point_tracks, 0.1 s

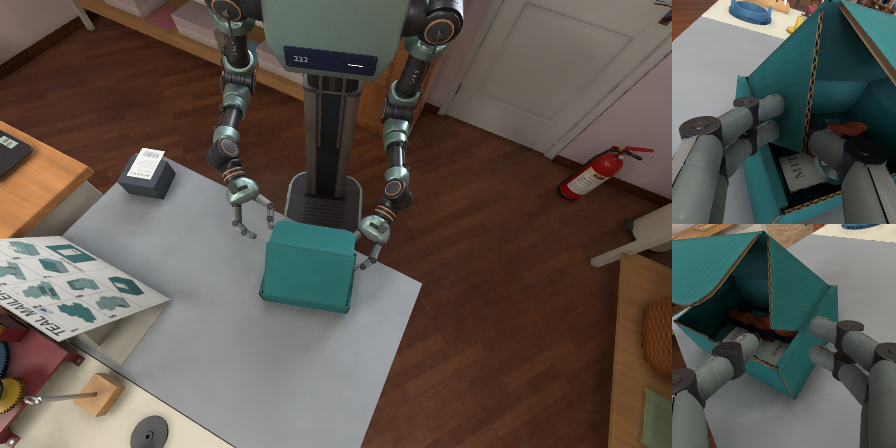R -208 13 838, 45 89 -2, -89 45 -5, 38, tips 0 -28 146, 12 27 147, -12 27 146. L 46 110 832, -55 82 -13, -83 -56 -4, 0, tips 0 8 146, 12 -7 146, -12 -10 147. Base. Camera 914, 7 -44 -90
0: (240.3, 189.2, 0.840)
1: (269.1, 223.2, 0.839)
2: (250.2, 232.6, 0.836)
3: (0.000, -0.028, 0.146)
4: (0.012, 0.027, 0.147)
5: (-0.012, 0.027, 0.146)
10: (375.0, 227.0, 0.848)
11: (348.7, 261.1, 0.832)
12: (354.7, 265.2, 0.833)
13: (0.000, 0.008, 0.146)
14: (0.012, -0.007, 0.146)
15: (-0.012, -0.010, 0.147)
base: (0.000, 0.000, 0.000)

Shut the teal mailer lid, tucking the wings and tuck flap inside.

0: (225.5, 187.4, 0.811)
1: (262.7, 216.9, 0.829)
2: (242.5, 231.0, 0.819)
3: (0.000, -0.031, 0.146)
4: (0.012, 0.030, 0.147)
5: (-0.012, 0.030, 0.146)
10: (374.2, 227.6, 0.850)
11: (347.5, 261.4, 0.836)
12: (353.4, 265.5, 0.837)
13: (0.000, -0.010, 0.136)
14: (0.012, 0.000, 0.143)
15: (-0.012, 0.009, 0.138)
